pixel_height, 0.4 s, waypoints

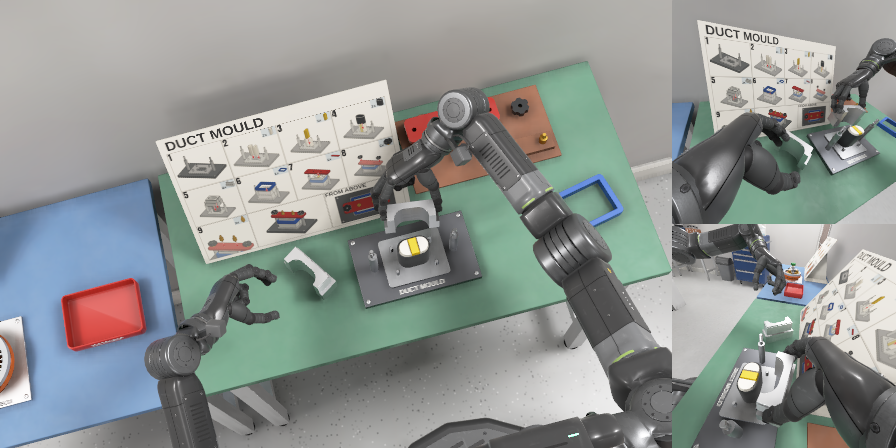R -10 1523 575, 3 87 -50, -100 -1 -8, 84, tips 16 -3 124, 23 96 125, 6 96 125, -10 43 56, -22 42 51. L -263 1501 408, 73 67 12, 17 0 -99, 49, tips 15 -15 125, 24 -79 126, 6 -79 125, -10 -40 66, -21 -39 60. Base. Camera 1641, -9 94 34, 100 10 0

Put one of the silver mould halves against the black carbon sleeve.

R405224105501486501485t503540498i499477500m499479498r500499500l500500500 L269296141500500500499t500501500i500500500m500500500r500500500l500500500 B500500500
